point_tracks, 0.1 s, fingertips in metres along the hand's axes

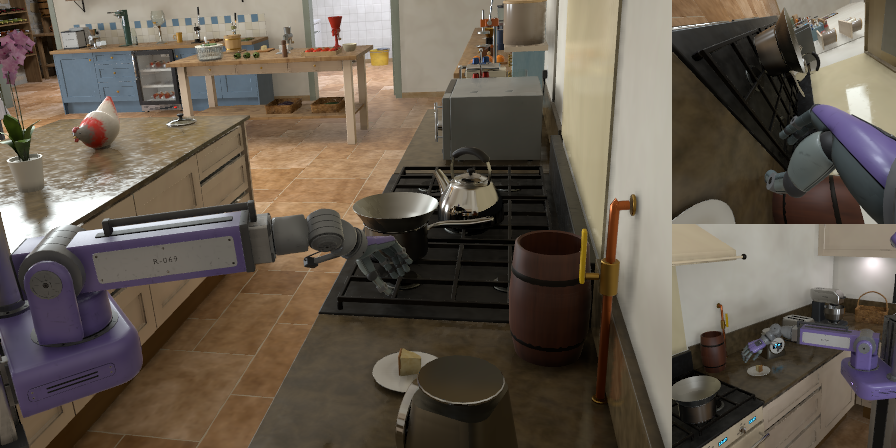R 118 121 1450, 57 79 24, 34 -49 80, 51, tips 15 14 122, 22 81 123, 4 81 123, -13 81 119, -28 83 106. Camera 1661, -7 -94 -35
0: (359.1, 235.6, 1.421)
1: (386.0, 289.5, 1.421)
2: (395.1, 270.8, 1.479)
3 thumb: (0.015, 0.014, 0.122)
4 index: (0.022, 0.081, 0.123)
5 middle: (0.004, 0.081, 0.123)
6 ring: (-0.013, 0.081, 0.119)
7 little: (-0.028, 0.083, 0.106)

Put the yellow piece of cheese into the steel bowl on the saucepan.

0: (356.3, 255.2, 1.377)
1: (386.2, 310.6, 1.371)
2: (393.0, 290.8, 1.437)
3 thumb: (0.015, 0.012, 0.122)
4 index: (0.021, 0.083, 0.123)
5 middle: (0.004, 0.083, 0.123)
6 ring: (-0.013, 0.084, 0.119)
7 little: (-0.028, 0.085, 0.105)
